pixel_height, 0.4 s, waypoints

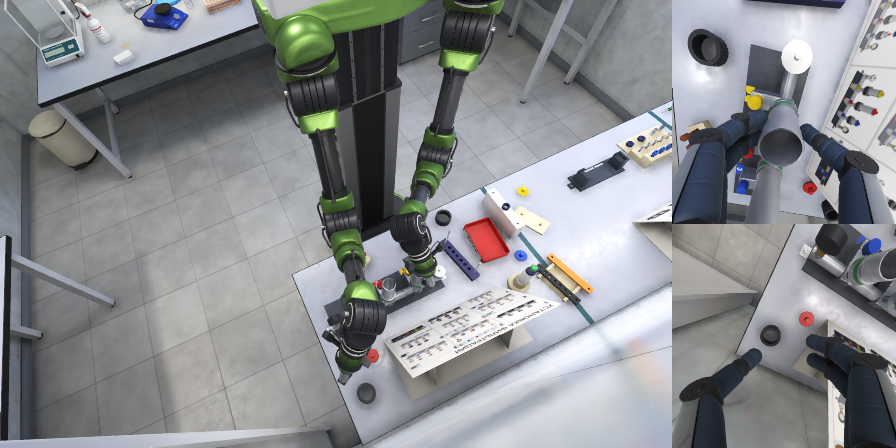R -55 1006 142, 0 100 0, 52 0 85, 48, tips 0 -33 145, 12 32 146, -12 32 146. L 143 1077 398, 3 100 4, 53 1 -85, 34, tips 0 25 145, 12 -26 147, -12 -26 146. Base. Camera 1218, -9 87 48, 99 10 0

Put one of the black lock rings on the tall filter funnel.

R354361212500500500501t500500500i500500500m500500500 L418275142500500500514t500508500i500494500m500493500 B500500500
